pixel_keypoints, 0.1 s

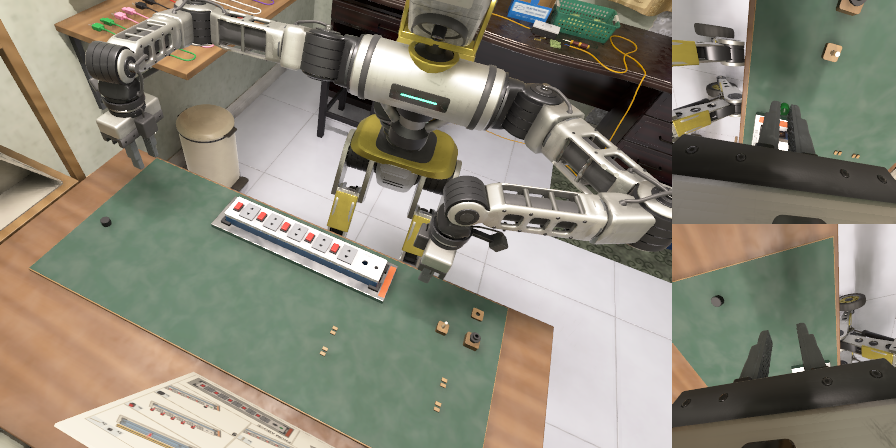R -397 -140 821, -11 62 78, 41 -69 60, 32. L 175 94 763, -10 62 78, -41 69 -60, 11. Base. Camera 728, 11 -62 -78

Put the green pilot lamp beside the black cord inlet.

R292326500 L581502509563564513566553504 B500500500
